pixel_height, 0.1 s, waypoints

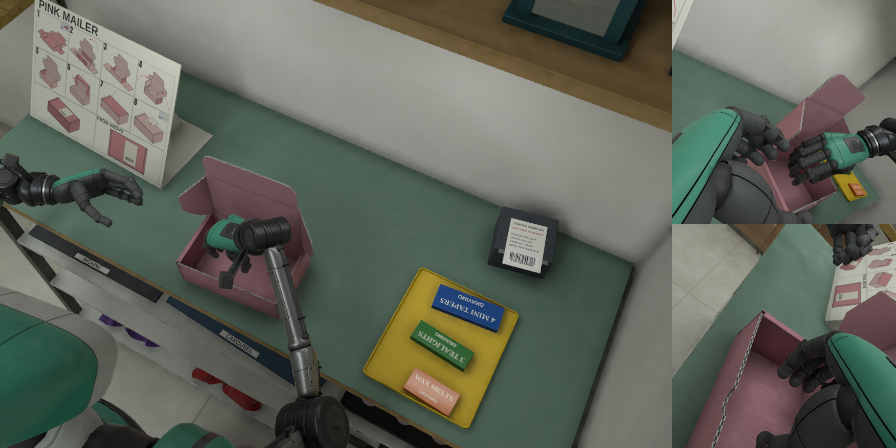R -202 1125 636, 2 100 7, -85 -3 53, 54, tips 15 13 124, 21 81 125, 4 81 125, -12 82 121, -28 84 109. L -406 1031 696, 77 16 -62, -62 1 -78, 60, tips 15 -10 125, 21 -86 126, 4 -85 125, -12 -86 121, -27 -88 109. Base. Camera 1208, 1 84 54, 100 -1 0

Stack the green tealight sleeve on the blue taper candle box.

R232260113499500501501t500500500i500500500m500501500r500500500 L121208177500500500502t500502500i500501500m500499500r500500500l500500500 B500500500
